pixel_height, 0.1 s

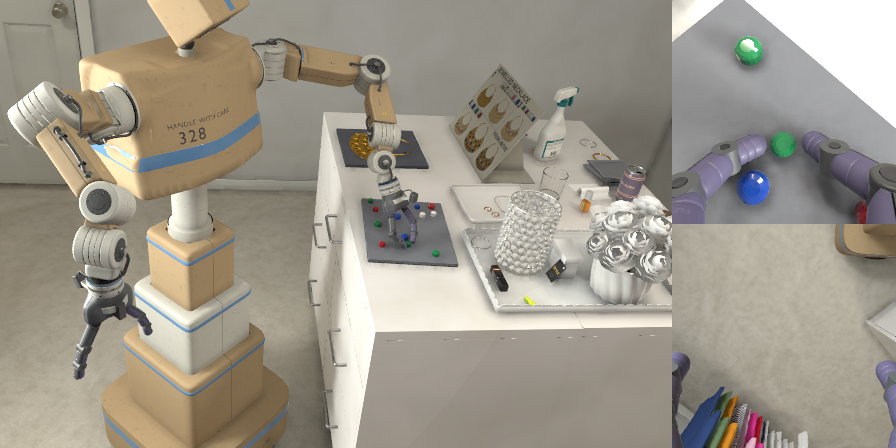R -325 895 853, 0 100 0, 62 0 78, 126, tips 0 -74 146, 0 74 147. L 297 1043 1474, 40 84 -37, -67 0 -74, 24, tips 0 21 146, 0 -20 146. Base. Camera 1071, 5 56 83, 100 -9 0

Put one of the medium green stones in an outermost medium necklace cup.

R114348176 L407240027500500500492t500495500i500504500 B500500500
